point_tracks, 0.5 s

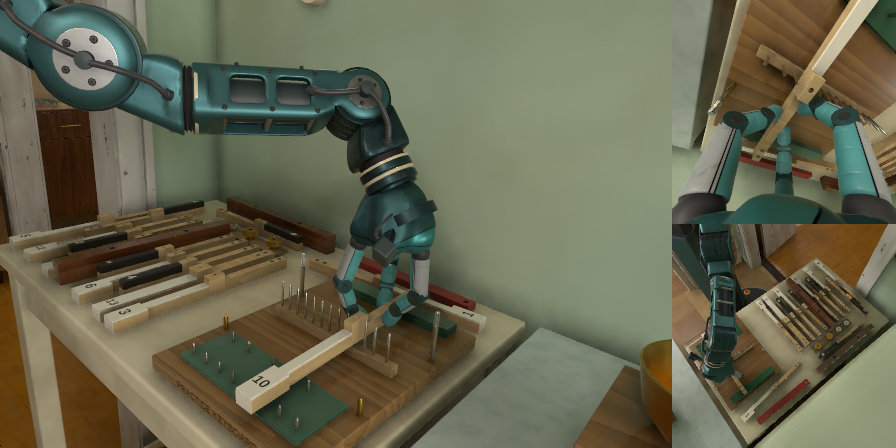R 55 103 612, -8 92 39, -74 -32 59, 24, tips 0 -11 152, 22 12 153, -22 12 153. Base. Camera 358, 6 -94 -33
0: (393.3, 216.9, 0.565)
1: (395.6, 316.7, 0.599)
2: (366.6, 301.3, 0.625)
3: (0.000, -0.011, 0.152)
4: (0.022, 0.012, 0.153)
5: (-0.022, 0.012, 0.153)
base: (0.000, 0.000, 0.000)

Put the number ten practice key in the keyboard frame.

0: (393.5, 216.5, 0.565)
1: (401.1, 319.2, 0.594)
2: (361.9, 298.6, 0.630)
3: (0.000, -0.018, 0.151)
4: (0.029, 0.017, 0.152)
5: (-0.027, 0.016, 0.152)
